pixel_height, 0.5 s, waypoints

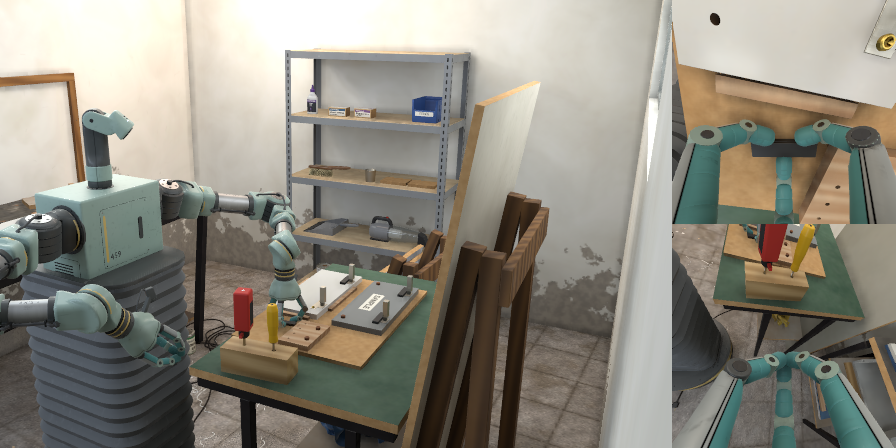R -344 678 1245, 53 67 52, 64 9 -77, 0, tips 0 -5 145, 5 7 148, -8 5 149. L -143 847 1738, 0 100 0, 96 0 28, 26, tips 0 21 131, 18 -9 131, -18 -10 131. Base. Camera 859, 0 29 96, 100 -1 0

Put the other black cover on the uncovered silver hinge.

R175351182t500500500i496496497m508499497 L284321019500500500485t500498500i496501499m505503499 B500500500
